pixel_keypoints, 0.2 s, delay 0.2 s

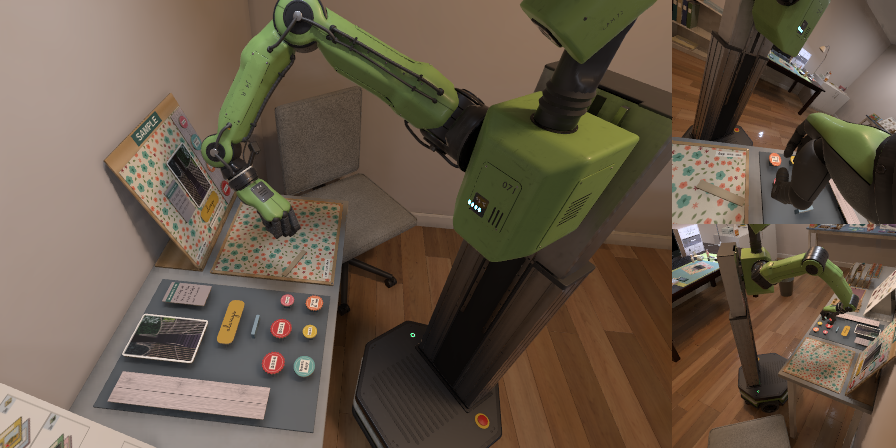R -125 21 830, 7 75 66, 82 34 -46, 9, tips 18 30 107, 18 64 108, 6 44 75, -10 40 66. Base. Camera 761, 4 -72 -69

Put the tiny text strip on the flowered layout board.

R436473539442529533449534537t500499500i500500500m500500500r500500499
